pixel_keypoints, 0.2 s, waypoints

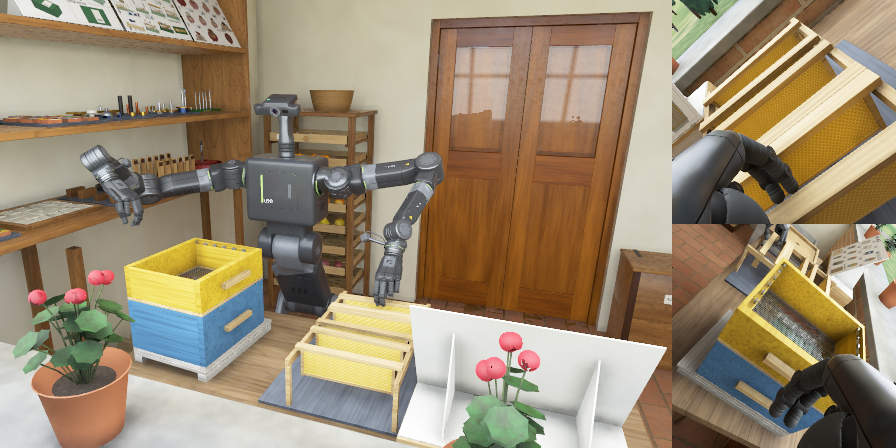R -663 -10 1553, -1 96 27, 91 13 -41, 27, tips 15 25 124, 24 68 126, 6 68 126, -10 40 66, -21 39 60. L 143 233 1482, -2 97 22, 33 -20 92, 27, tips 15 -25 124, 24 -68 125, 7 -68 125, -10 -40 66, -22 -39 59. Base. Camera 785, 1 -96 -27

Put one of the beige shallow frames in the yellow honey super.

R291439500t500500500i500500500m500500500r500500499l500500500 L547556500547608497543614503t500496500i500505500m500505500r500500500l500500500 B500500500
